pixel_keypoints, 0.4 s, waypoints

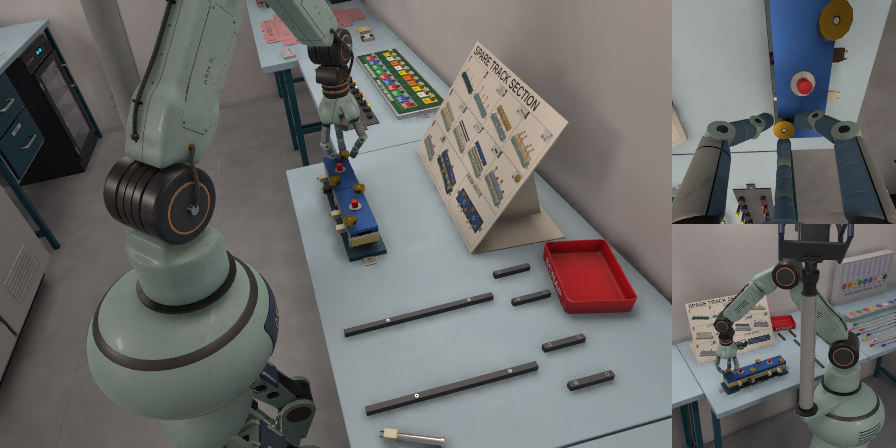R 19 -175 1137, 12 77 63, -93 -13 35, 29, tips 0 -22 147, 20 11 146, -19 11 147. Base. Camera 677, -13 -76 -63

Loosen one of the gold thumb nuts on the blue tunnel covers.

R502322499510399488504383511t500500500i500500500m500500500 B500500500
